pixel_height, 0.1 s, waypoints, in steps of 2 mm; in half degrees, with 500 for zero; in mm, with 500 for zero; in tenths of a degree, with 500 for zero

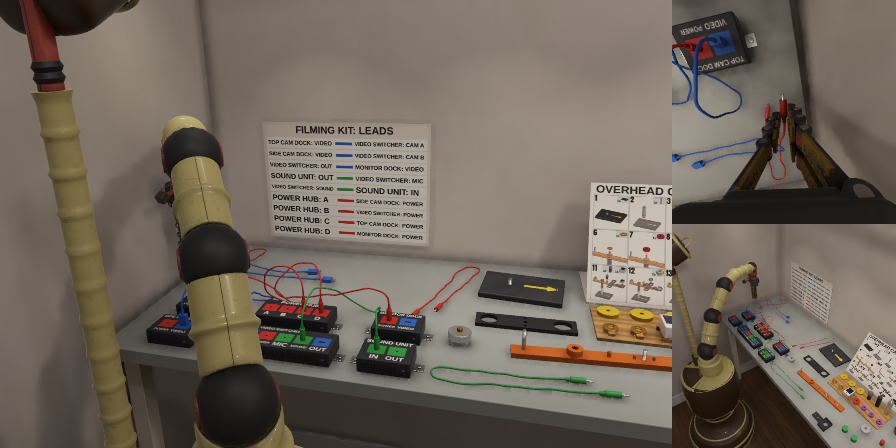R -410 548 1440, -3 100 8, -89 -6 44, 11. Base. Camera 1489, -1 33 94, 100 4 0

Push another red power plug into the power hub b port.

R212227491504498492497 B500501500
